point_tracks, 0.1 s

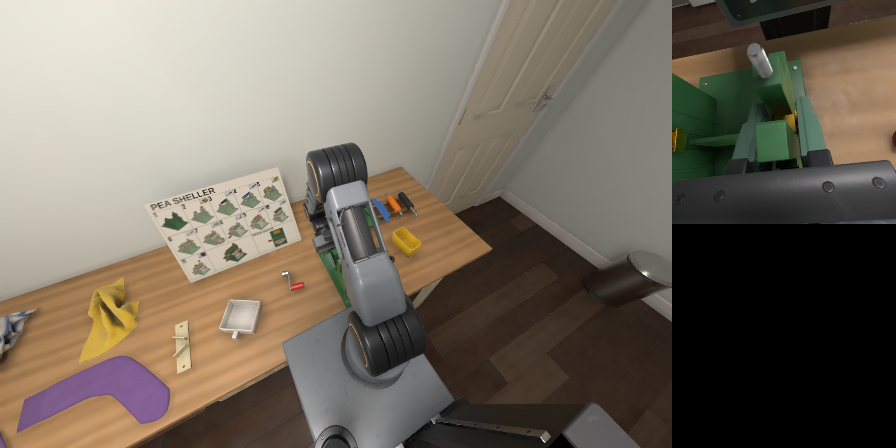R 3 126 745, 37 93 -3, -89 35 -28, 23. Base. Camera 756, 0 -63 -78
0: (322.5, 227.5, 0.749)
1: (341.6, 258.5, 0.751)
2: (329.9, 263.6, 0.739)
base: (0.000, 0.000, 0.000)

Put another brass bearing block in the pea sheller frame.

0: (322.3, 228.6, 0.753)
1: (341.0, 259.4, 0.755)
2: (329.9, 264.4, 0.744)
